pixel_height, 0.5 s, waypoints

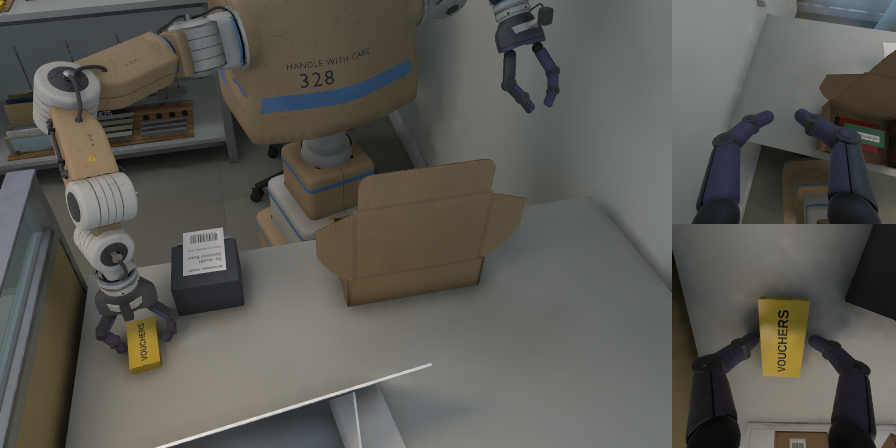R -347 815 604, 0 100 0, 95 0 31, 58, tips 0 -38 146, 0 37 147. L 340 528 889, 29 76 -58, -90 0 -44, 24, tips 0 21 146, 0 -20 147. Base. Camera 832, -1 67 74, 100 2 0

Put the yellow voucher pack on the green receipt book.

R143339017500500500472t500519496i500473494 L537100304500500500499t500500500i500500500 B500500500
